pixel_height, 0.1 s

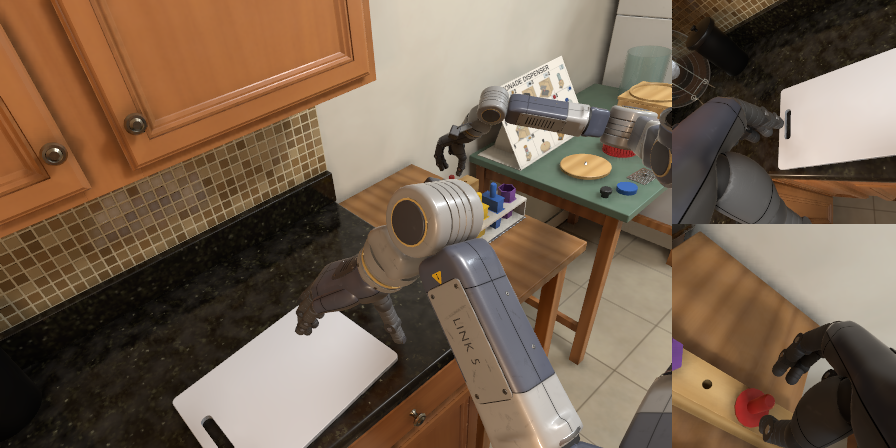R 227 660 1096, 0 100 0, -59 0 81, 38, tips 15 20 124, 24 73 125, 6 73 125, -10 40 66, -21 39 59. L -42 458 397, 0 100 0, 91 0 -42, 96, tips 15 12 123, 21 -106 124, 4 -106 125, -13 -107 122, -28 -104 102. Base. Camera 795, -9 59 80, 99 15 0

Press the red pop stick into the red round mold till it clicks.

R450167135t500500500i500500500m500501500r500500499l500500499 L355323336 B500500500
